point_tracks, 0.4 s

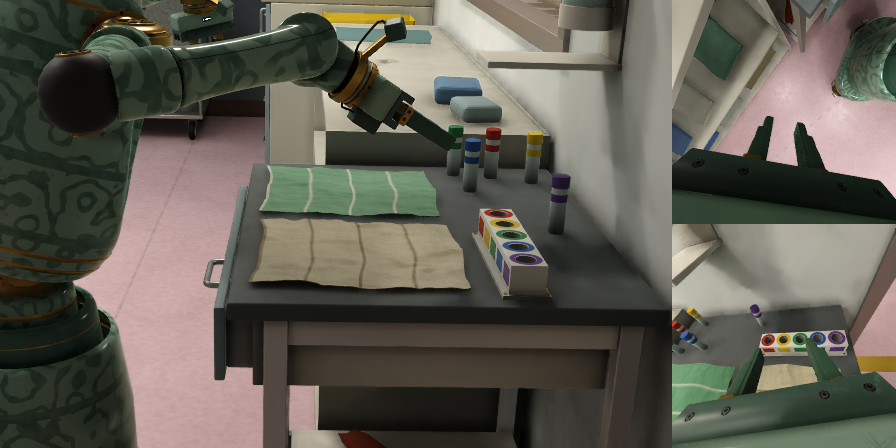R 132 -119 1302, 80 46 37, 24 32 -92, 58. L -242 -295 1919, 12 91 39, -87 29 -40, 30. Base. Camera 1258, 3 -95 -32
0: (362.5, 85.8, 1.257)
1: (425.3, 125.7, 1.338)
2: (445.0, 139.9, 1.266)
10: (199.7, 9.4, 1.872)
11: (198.4, 74.0, 1.909)
12: (222.2, 68.2, 1.929)
base: (0.000, 0.000, 0.000)

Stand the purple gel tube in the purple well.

0: (375.8, 87.8, 1.267)
1: (435.3, 127.9, 1.350)
2: (457.2, 141.7, 1.279)
10: (199.6, 9.7, 1.872)
11: (198.3, 74.2, 1.910)
12: (222.1, 68.4, 1.930)
